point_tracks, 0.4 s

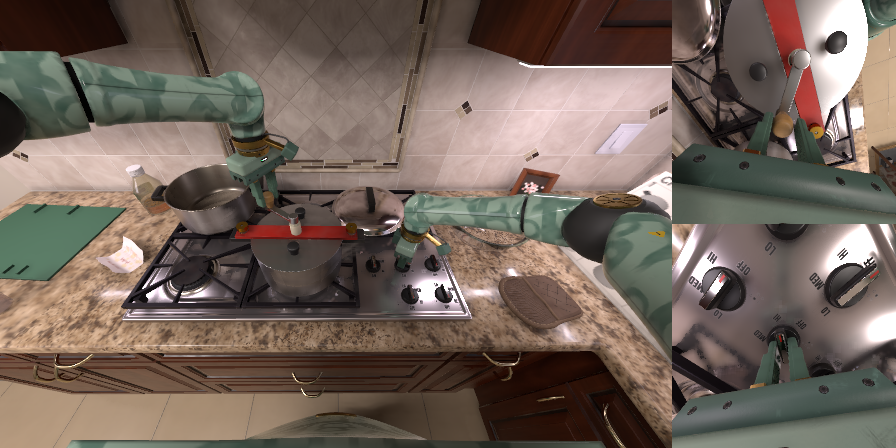R 202 114 680, -1 71 71, -51 60 -61, 13. L -164 -65 537, 1 71 71, -54 60 -59, 31. Base. Head 0 45. Camera 596, 0 -71 -71
0: (411.4, 233.8, 0.596)
1: (403.4, 256.7, 0.690)
2: (399.8, 264.3, 0.670)
10: (253.3, 149.0, 0.452)
11: (258.5, 201.8, 0.522)
12: (274.0, 190.6, 0.552)
base: (0.000, 0.000, 0.000)
head: (0.001, 0.785)

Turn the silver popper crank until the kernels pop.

0: (412.2, 233.2, 0.597)
1: (403.6, 257.6, 0.687)
2: (401.4, 262.2, 0.675)
10: (254.0, 148.7, 0.452)
11: (258.7, 201.7, 0.522)
12: (274.1, 190.6, 0.552)
